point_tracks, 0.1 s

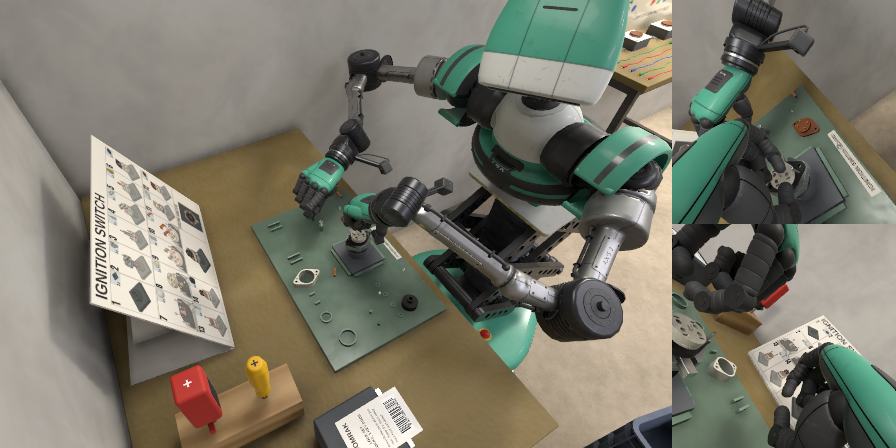R -61 -15 896, -45 84 31, -30 18 -93, 3, tips 18 34 106, 18 60 108, 6 43 74, -10 40 66, -21 39 60. L 72 20 847, -1 66 75, 47 66 -58, 3, tips 17 -34 106, 18 -61 108, 7 -43 74, -10 -40 66, -22 -39 60. Base. Camera 745, 0 -67 -74
0: (331.4, 169.2, 0.859)
1: (309.5, 215.5, 0.907)
2: (305.8, 217.2, 0.885)
3: (0.018, 0.034, 0.106)
4: (0.018, 0.060, 0.108)
5: (0.006, 0.043, 0.074)
6: (-0.010, 0.040, 0.066)
7: (-0.021, 0.039, 0.060)
10: (373.3, 191.4, 0.757)
11: (371.7, 236.1, 0.840)
12: (365.9, 228.7, 0.854)
13: (0.017, -0.034, 0.106)
14: (0.018, -0.061, 0.108)
15: (0.007, -0.043, 0.074)
16: (-0.010, -0.040, 0.066)
17: (-0.022, -0.039, 0.060)
base: (0.000, 0.000, 0.000)

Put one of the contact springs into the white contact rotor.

0: (331.5, 169.2, 0.859)
1: (309.6, 215.6, 0.906)
2: (306.0, 217.3, 0.886)
4: (0.018, 0.059, 0.108)
5: (0.006, 0.044, 0.074)
10: (396.3, 204.5, 0.759)
11: (392.8, 248.9, 0.840)
12: (386.0, 239.8, 0.857)
13: (0.017, -0.030, 0.107)
14: (0.018, -0.059, 0.108)
16: (-0.010, -0.040, 0.065)
17: (-0.021, -0.039, 0.060)
